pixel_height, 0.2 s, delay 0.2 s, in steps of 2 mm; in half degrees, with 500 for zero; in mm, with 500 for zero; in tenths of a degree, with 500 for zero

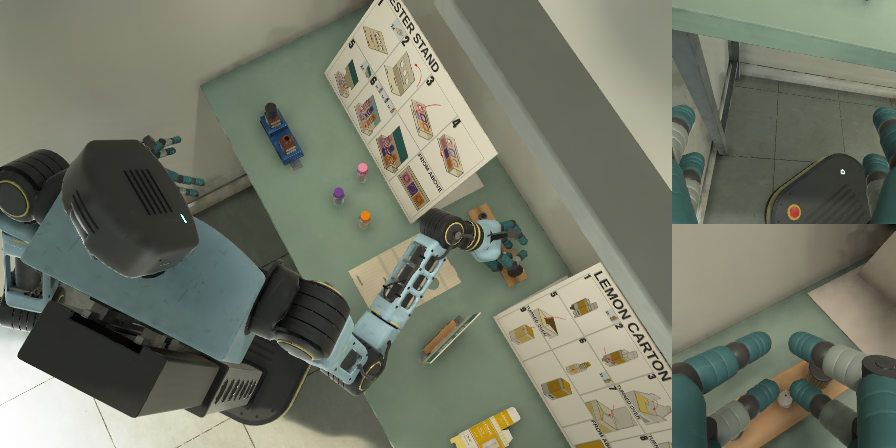R 384 1301 270, 79 60 -6, -7 0 -100, 10, tips 19 -16 129, 19 11 128, -19 12 127, -19 -11 127. L -341 1369 479, 72 64 26, 49 -21 -85, 112, tips 19 66 131, 19 -66 131, -19 -66 131, -19 66 131. Base. Camera 2177, 0 97 24, 100 0 0

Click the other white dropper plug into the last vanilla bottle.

R512250432500512495514t500495503i500510504m500509504r500490504 L183165404500500500500 B500500500
